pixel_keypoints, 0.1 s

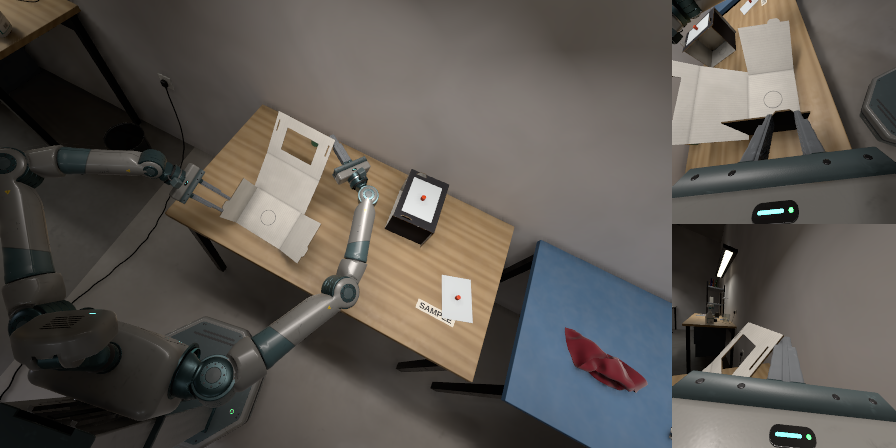R -13 -312 1167, -48 -85 21, 86 -41 30, 0. L -413 -77 1156, 61 42 67, -51 86 -8, 39. Base. Camera 1214, 11 -43 -90

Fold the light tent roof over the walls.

R509421490488384485493380486 L365431518388469512396453518 B500500500
